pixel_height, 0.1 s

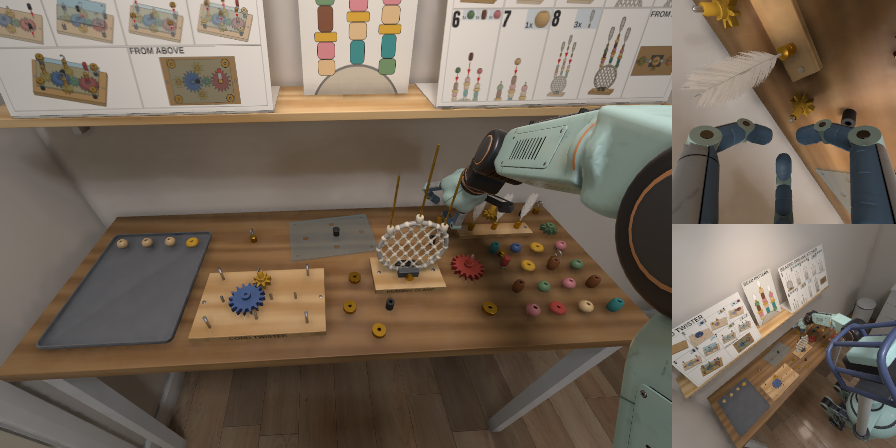R 264 440 556, -3 83 56, -84 28 -47, 29, tips 0 -22 132, 20 12 132, -20 11 132. Base. Head -3 42. Camera 518, 0 67 74, 100 0 0

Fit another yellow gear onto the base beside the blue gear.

R441205070502501500501t500500500i500500500m500500500 B500500500
